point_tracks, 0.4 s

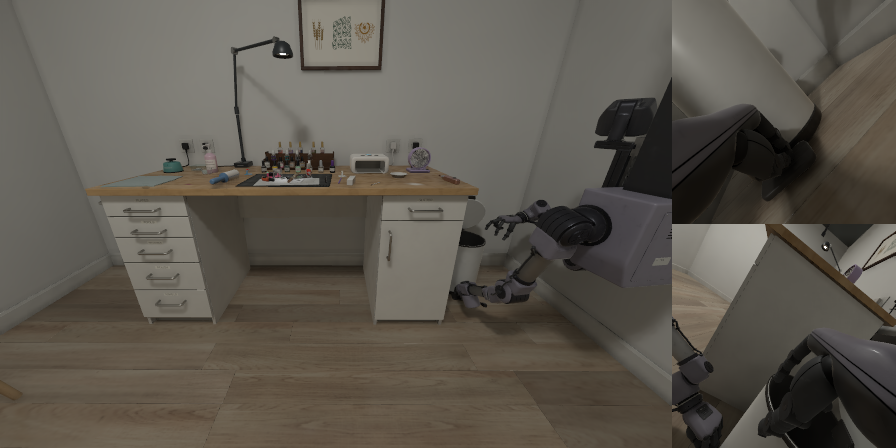R 888 54 1349, -49 82 28, -87 -47 -14, 72, tips 15 -4 124, 21 55 125, 5 111 125, -10 27 78, -25 30 77. L 766 437 1481, 10 62 78, -28 77 -57, 0, tips 14 -49 121, 21 -53 126, 5 -50 124, -11 -51 122, -29 -52 109. Base. Camera 982, 0 -93 -37
0: (511.3, 214.7, 1.315)
1: (502.6, 236.7, 1.355)
2: (489.7, 229.0, 1.342)
3: (0.015, -0.004, 0.124)
4: (0.021, 0.055, 0.125)
5: (0.005, 0.111, 0.125)
6: (-0.010, 0.027, 0.078)
7: (-0.025, 0.030, 0.077)
10: (467.9, 287.0, 1.388)
11: (461.6, 296.8, 1.476)
12: (461.6, 293.6, 1.487)
13: (0.014, -0.049, 0.121)
14: (0.021, -0.053, 0.126)
15: (0.005, -0.050, 0.124)
16: (-0.011, -0.051, 0.122)
17: (-0.029, -0.052, 0.109)
base: (0.000, 0.000, 0.000)

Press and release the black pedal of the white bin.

0: (526.4, 218.7, 1.260)
1: (517.0, 241.6, 1.299)
2: (503.8, 233.5, 1.286)
4: (0.021, 0.054, 0.126)
6: (-0.010, 0.030, 0.071)
10: (468.5, 286.4, 1.383)
11: (462.2, 296.4, 1.470)
12: (462.1, 293.3, 1.482)
13: (0.020, -0.075, 0.106)
14: (0.019, -0.030, 0.114)
15: (0.005, -0.040, 0.120)
16: (-0.012, -0.051, 0.122)
